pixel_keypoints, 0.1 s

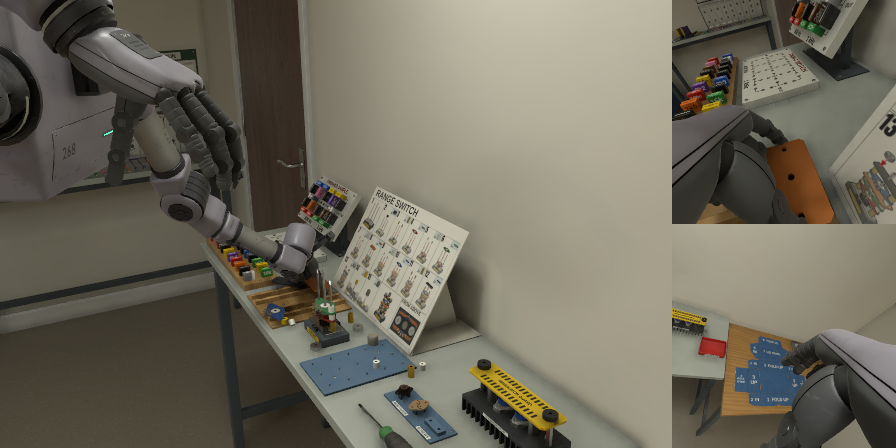R -156 -50 617, 4 94 33, 99 0 -12, 96, tips 15 -12 123, 26 105 124, 5 106 125, -16 106 122, -40 102 103. L -56 162 1758, 38 80 46, 49 25 -83, 61, tips 14 6 124, 25 -96 126, 5 -44 70, -11 -40 62, -27 -37 56. Base. Camera 752, -4 -94 -33

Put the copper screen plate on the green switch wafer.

R321228500 L461536500485593504473581496t501489502i499511501m500500496r500499497l500500498
